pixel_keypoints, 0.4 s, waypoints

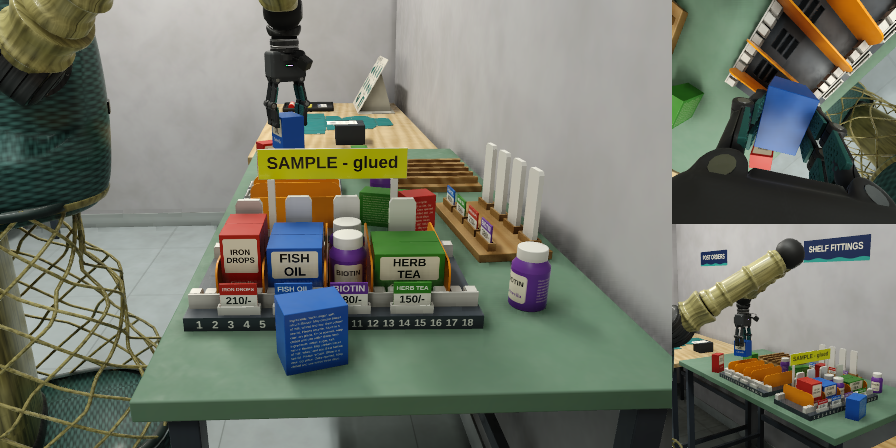R -111 -243 1284, 1 94 34, -91 15 -39, 52. Base. Camera 384, -1 -94 -33

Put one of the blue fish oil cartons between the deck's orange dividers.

R438267450455352442425353461 B500500500
